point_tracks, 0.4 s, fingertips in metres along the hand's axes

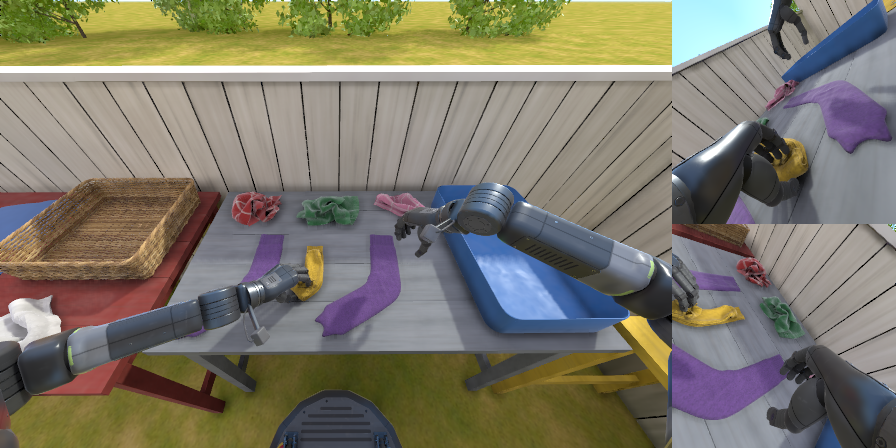R 192 52 586, 0 70 71, -50 -62 61, 50, tips 15 14 125, 21 80 125, 4 79 125, -13 80 122, -27 82 109. L -103 185 631, 28 45 85, -65 74 -17, 37, tips 15 -21 124, 21 -73 125, 4 -73 125, -12 -74 122, -28 -74 109. Base. Head 0 43. Camera 1386, 0 -70 -71
0: (421.3, 208.5, 0.500)
1: (418.3, 252.2, 0.565)
2: (399.5, 234.1, 0.607)
3 thumb: (0.015, 0.014, 0.125)
4 index: (0.021, 0.080, 0.125)
5 middle: (0.004, 0.079, 0.125)
6 ring: (-0.013, 0.080, 0.122)
7 little: (-0.027, 0.082, 0.109)
10: (277.4, 278.8, 0.529)
11: (291.4, 296.9, 0.626)
12: (305.3, 280.9, 0.636)
13 thumb: (0.015, -0.021, 0.124)
14 index: (0.021, -0.073, 0.125)
15 middle: (0.004, -0.073, 0.125)
16 ring: (-0.012, -0.074, 0.122)
17 little: (-0.028, -0.074, 0.109)
base: (0.000, 0.000, 0.000)
head: (-0.001, 0.751)

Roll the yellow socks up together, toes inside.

0: (421.2, 208.6, 0.500)
1: (418.3, 252.3, 0.564)
2: (399.5, 234.1, 0.607)
3 thumb: (0.015, 0.014, 0.124)
10: (274.9, 281.8, 0.530)
11: (294.0, 294.5, 0.631)
12: (304.3, 281.5, 0.635)
13 thumb: (0.015, -0.027, 0.124)
14 index: (0.021, -0.065, 0.125)
15 middle: (0.004, -0.067, 0.125)
16 ring: (-0.012, -0.064, 0.122)
17 little: (-0.028, -0.065, 0.109)
